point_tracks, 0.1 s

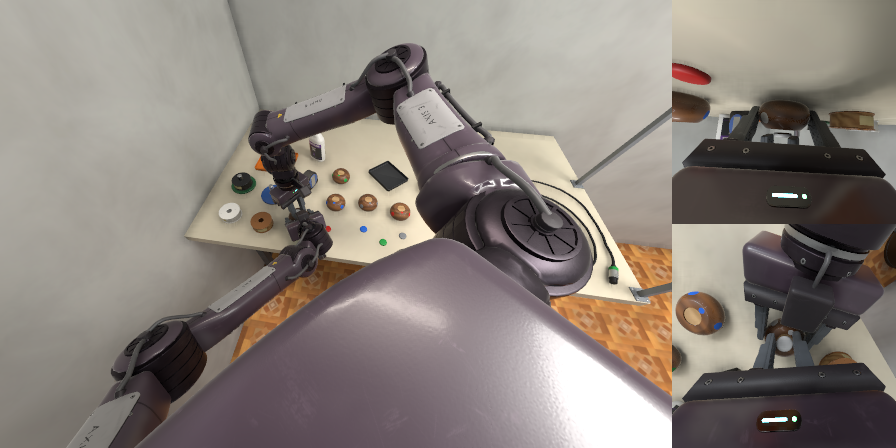R -121 -41 727, 10 61 79, -67 63 -39, 24. L -126 -24 758, -37 -31 88, -89 38 -24, 69. Camera 646, 0 -54 -84
0: (287.7, 182.7, 0.632)
1: (302.7, 206.4, 0.735)
2: (292.6, 214.6, 0.718)
10: (306.9, 227.4, 0.653)
11: (285.4, 220.7, 0.747)
12: (309.8, 211.0, 0.768)

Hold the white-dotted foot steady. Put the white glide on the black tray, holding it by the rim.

0: (287.1, 179.4, 0.622)
1: (301.8, 204.5, 0.724)
2: (292.5, 211.9, 0.708)
10: (306.9, 227.5, 0.653)
11: (286.8, 220.2, 0.749)
12: (308.5, 211.5, 0.767)
